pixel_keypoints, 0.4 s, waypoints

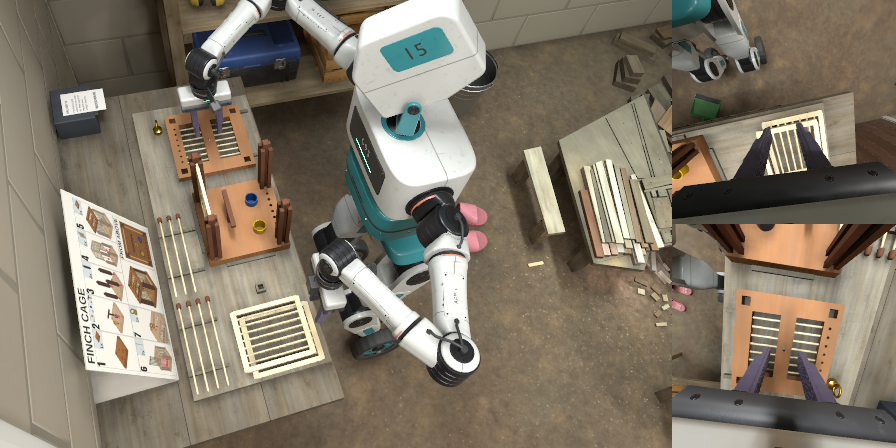R -356 -263 1665, -12 47 87, -94 22 -25, 50. L -44 200 1431, -18 51 84, 25 85 -46, 46. Base. Camera 2328, 12 -47 -87

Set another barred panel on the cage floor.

R369316500385355500360362500 L491598510486647511479609509 B500500500
